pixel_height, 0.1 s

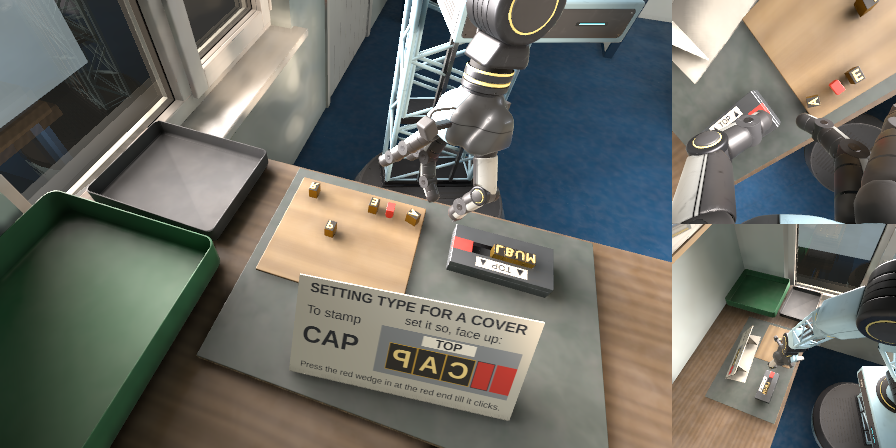R 181 460 391, -8 96 -25, -52 17 84, 29, tips 0 -27 176, 30 123 158, 0 25 178, -30 123 159. Camera 568, 1 81 59, 100 -1 0

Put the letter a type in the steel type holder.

R432195100513484500499t500501500i500502499m500500500r500503498
